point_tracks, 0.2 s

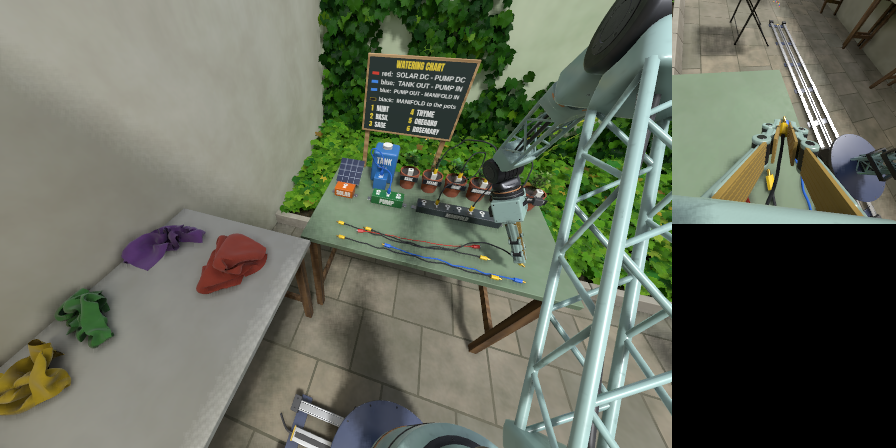R 676 117 827, 37 90 24, -66 44 -62, 14. Base. Camera 782, 0 -69 -73
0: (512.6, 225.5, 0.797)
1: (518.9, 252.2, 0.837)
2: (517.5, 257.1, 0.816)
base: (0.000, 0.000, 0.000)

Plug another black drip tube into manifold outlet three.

0: (509.6, 220.3, 0.788)
1: (508.6, 249.2, 0.834)
2: (507.4, 251.6, 0.821)
